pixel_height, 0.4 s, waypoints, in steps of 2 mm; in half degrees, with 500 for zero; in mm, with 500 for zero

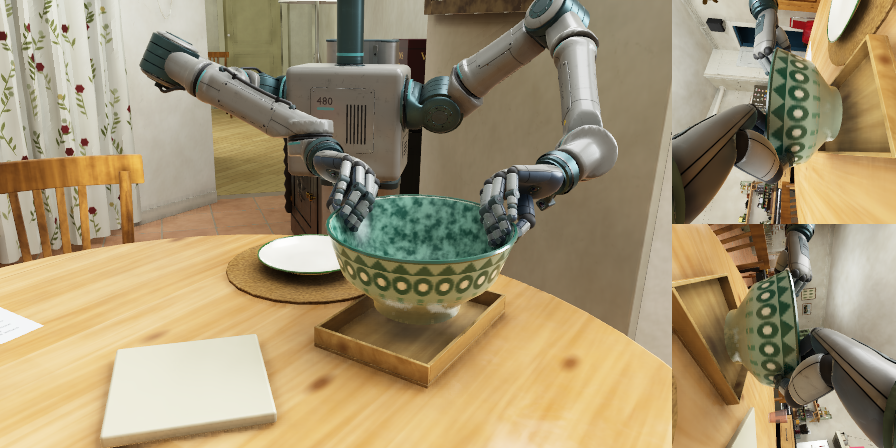R 18 270 826, -17 63 -76, 79 -37 -48, 0, tips 17 42 118, 20 56 121, 4 59 122, -12 62 119, -28 59 108. L 225 271 766, -26 62 -74, 93 36 -4, 0, tips 15 -40 120, 21 -54 120, 3 -53 123, -13 -53 119, -27 -55 107. Camera 1146, 0 31 95, 100 0 0

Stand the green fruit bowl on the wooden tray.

R347222438499500500500t504531480i499485494m501488494r500495498 L502238438500499500500t504466478i499514494m502519488r501506497l500500500
